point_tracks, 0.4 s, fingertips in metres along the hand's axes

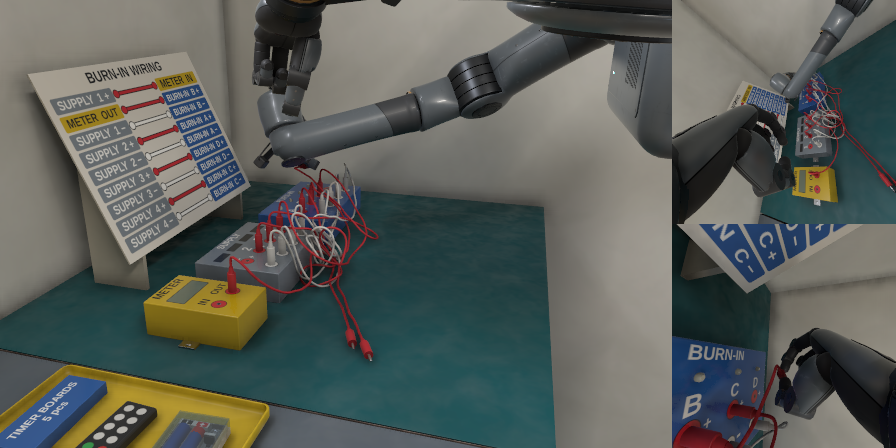R -55 -125 1254, 56 53 64, -50 -40 77, 0, tips 17 35 107, 25 57 109, 6 45 64, -13 42 57. L -57 -131 695, -16 91 40, 21 42 -88, 7, tips 17 -30 108, 25 -63 109, 6 -44 75, -13 -40 66. Base. Camera 424, 0 -94 -35
0: (273.6, 128.1, 1.177)
1: (311.4, 165.4, 1.247)
2: (306.9, 162.3, 1.262)
3 thumb: (0.017, 0.035, 0.107)
4 index: (0.025, 0.057, 0.109)
5 middle: (0.006, 0.045, 0.064)
6 ring: (-0.013, 0.042, 0.057)
10: (299.7, 3.0, 0.647)
11: (287.8, 114.0, 0.683)
12: (284.6, 108.1, 0.707)
13 thumb: (0.017, -0.030, 0.108)
14 index: (0.025, -0.063, 0.109)
15 middle: (0.006, -0.044, 0.075)
16 ring: (-0.013, -0.040, 0.066)
base: (0.000, 0.000, 0.000)

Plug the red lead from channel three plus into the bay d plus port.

0: (287.2, 105.9, 1.183)
1: (317.1, 153.4, 1.242)
2: (313.6, 150.5, 1.258)
3 thumb: (0.020, 0.049, 0.100)
4 index: (0.024, 0.043, 0.100)
5 middle: (0.006, 0.044, 0.064)
6 ring: (-0.013, 0.043, 0.057)
10: (295.7, 1.6, 0.656)
11: (285.6, 111.6, 0.690)
12: (281.9, 105.9, 0.715)
14 index: (0.026, -0.063, 0.109)
16 ring: (-0.013, -0.041, 0.066)
